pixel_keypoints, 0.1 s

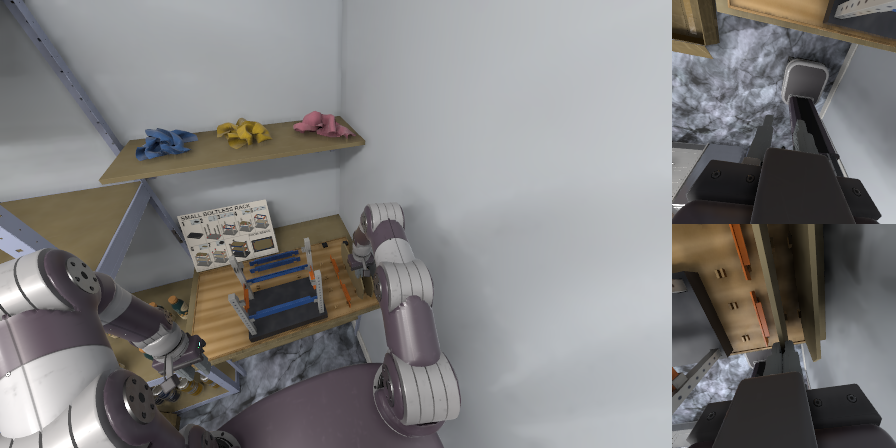R 98 212 956, 0 72 69, 95 -22 23, 5. L -376 402 614, 11 80 58, 95 -27 19, 31. Base. Camera 987, 0 -72 -69

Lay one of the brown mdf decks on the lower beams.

R525536468521565472524563469 L340686499373711500353722500 B500500500
